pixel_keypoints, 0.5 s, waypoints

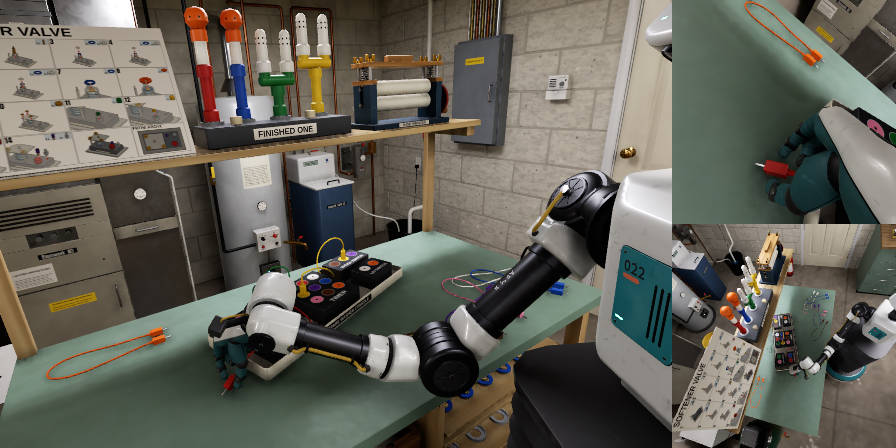R -209 306 756, -5 98 19, -77 -16 62, 16, tips 15 26 124, 15 68 125, 7 44 74, -10 40 66, -21 40 59. Base. Camera 547, -6 -94 -32

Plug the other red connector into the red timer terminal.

R395643500399731503390723496t500507500i500493500m500500500r500500499l500500500 B500500500
